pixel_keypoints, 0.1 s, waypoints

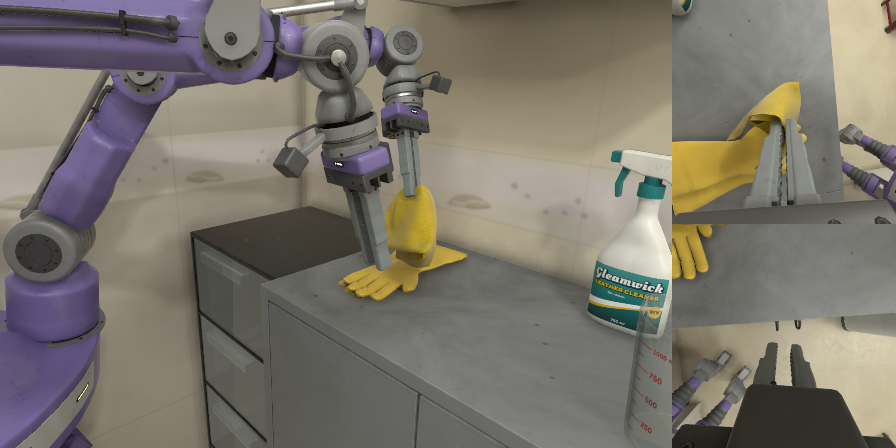R 49 40 591, 23 89 39, 53 22 -82, 14. L 127 -57 801, 8 99 -11, -72 -2 -69, 4. Camera 1278, 1 -95 -30

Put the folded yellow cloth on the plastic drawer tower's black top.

R517409501531541500548552500 L552342525555443529561444524
